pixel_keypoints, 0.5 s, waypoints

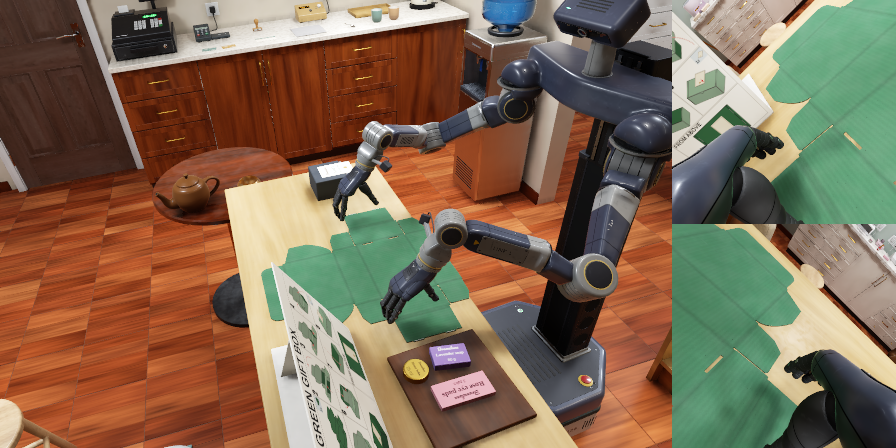R 69 -45 1487, 23 74 63, -91 39 -13, 96, tips 15 -12 123, 21 106 124, 4 106 125, -13 107 122, -28 104 102. L 179 192 1156, 24 76 60, 95 -30 -1, 96, tips 15 12 123, 21 -106 124, 4 -106 125, -13 -107 122, -28 -104 102. Base. Camera 914, -7 -80 -60

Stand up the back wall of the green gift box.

R514449518539483517505505518 L566587524596627523552648523 B500500500
